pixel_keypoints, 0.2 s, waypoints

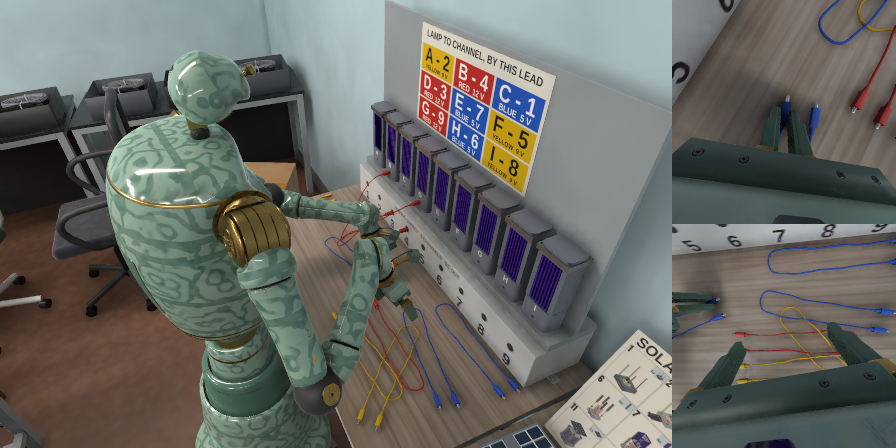R 153 190 1074, 37 58 73, 53 51 -68, 110. L 162 160 1330, 37 90 23, -77 44 -47, 11. Base. Camera 981, -6 -78 -63

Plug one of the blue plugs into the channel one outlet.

R546577500 L537524501548578502553573499 B500500500
